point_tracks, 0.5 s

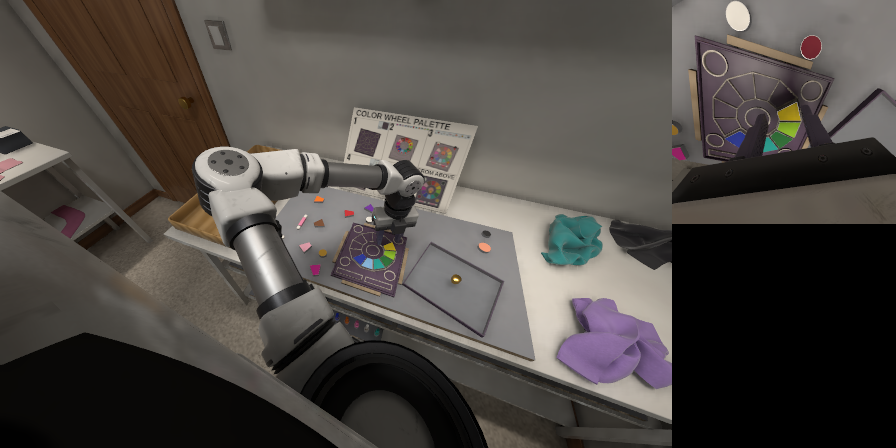R 158 45 676, 0 66 75, 99 -11 9, 47. Base. Camera 1360, 0 -66 -75
0: (395.2, 209.9, 0.586)
1: (376.6, 239.4, 0.673)
2: (398.0, 236.8, 0.679)
base: (0.000, 0.000, 0.000)

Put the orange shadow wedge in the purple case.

0: (364.7, 185.1, 0.618)
1: (350.3, 214.9, 0.709)
2: (371.5, 215.0, 0.709)
